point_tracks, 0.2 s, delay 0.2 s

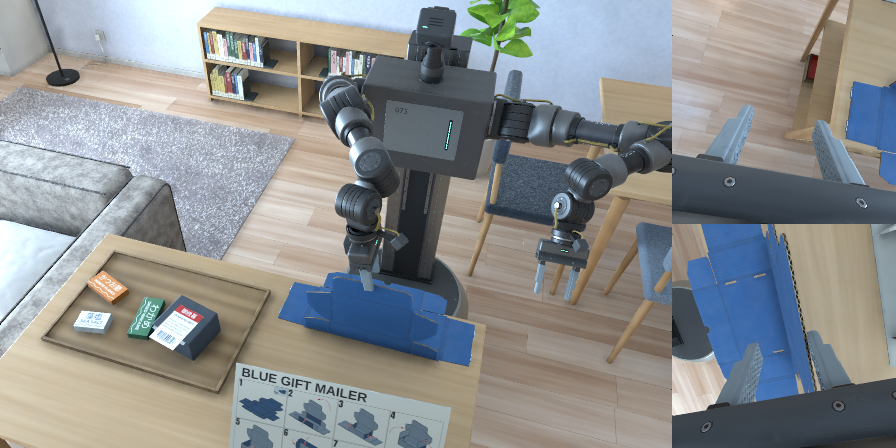R 80 118 1260, 17 75 64, -28 65 -70, 47. L 526 164 1366, -17 97 16, -96 -19 18, 60. Base. Camera 1227, 1 -73 -69
0: (363.4, 235.9, 1.183)
1: (374.0, 265.0, 1.283)
2: (366.9, 286.4, 1.236)
10: (563.1, 242.8, 1.347)
11: (534.8, 287.1, 1.374)
12: (568.9, 294.2, 1.359)
base: (0.000, 0.000, 0.000)

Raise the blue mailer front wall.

0: (360.3, 214.9, 1.209)
1: (378.8, 244.7, 1.307)
2: (358.5, 269.6, 1.251)
10: (542.4, 242.4, 1.367)
11: (512.9, 285.0, 1.392)
12: (543.9, 291.3, 1.396)
